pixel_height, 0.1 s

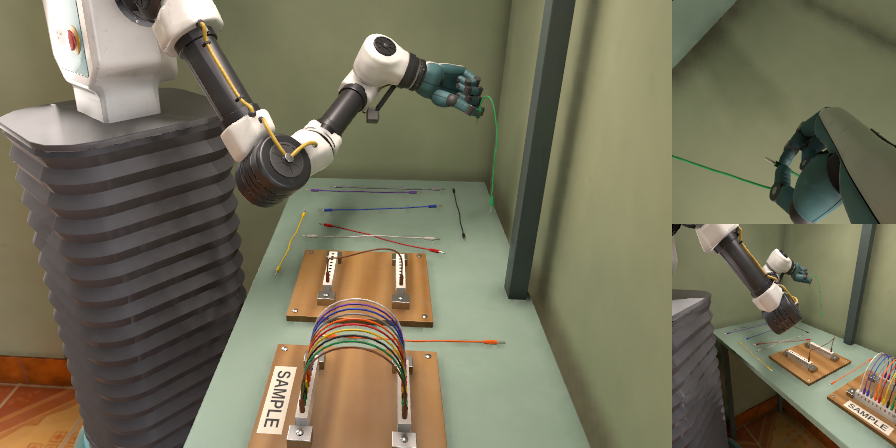R 272 272 1027, 76 32 -56, 53 18 83, 0, tips 18 38 106, 19 52 108, 6 45 63, -10 43 56, -22 42 51. Base. Camera 513, 0 44 90, 100 1 0

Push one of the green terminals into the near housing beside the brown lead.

R474104255518506504501t501516491i504484487m500500499r500500500l501499500 B500500500
